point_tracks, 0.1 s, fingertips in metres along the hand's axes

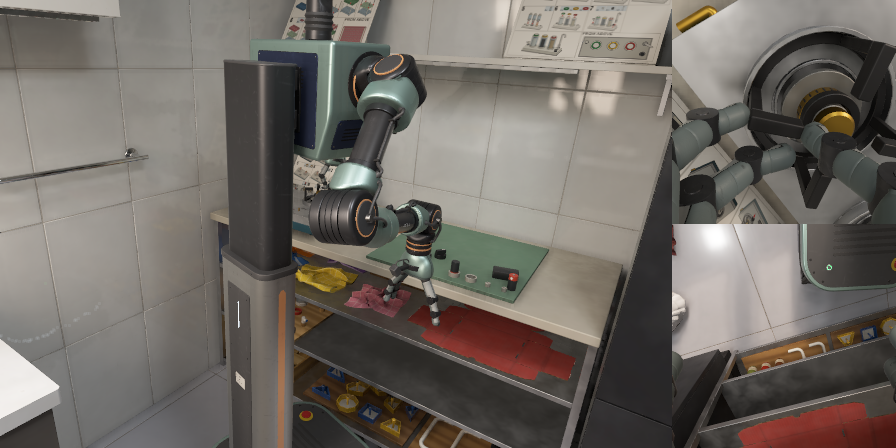R 186 202 1158, -4 94 34, -65 -29 71, 126, tips 0 -75 146, 12 74 147, -12 74 147. L -23 -156 1934, -19 93 32, -89 -2 -45, 17, tips 0 20 146, 12 -29 147, -12 0 139. Base. Camera 1446, 5 -94 -34
0: (415.9, 261.0, 1.117)
1: (434.6, 318.3, 1.107)
2: (389.2, 293.7, 1.210)
3 thumb: (0.000, -0.075, 0.146)
4 index: (0.012, 0.074, 0.147)
5 middle: (-0.012, 0.074, 0.147)
10: (334.8, 156.4, 1.896)
11: (325.3, 184.7, 1.925)
12: (333.4, 185.2, 1.942)
13 thumb: (0.000, 0.020, 0.146)
14 index: (0.012, -0.029, 0.147)
15 middle: (-0.012, 0.000, 0.139)
base: (0.000, 0.000, 0.000)

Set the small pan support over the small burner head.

0: (415.9, 261.1, 1.116)
1: (434.6, 318.5, 1.106)
2: (389.1, 293.8, 1.209)
10: (336.2, 150.7, 1.875)
11: (326.0, 179.4, 1.904)
12: (335.7, 180.0, 1.924)
13 thumb: (0.000, 0.024, 0.146)
14 index: (0.012, -0.032, 0.147)
15 middle: (-0.012, -0.005, 0.140)
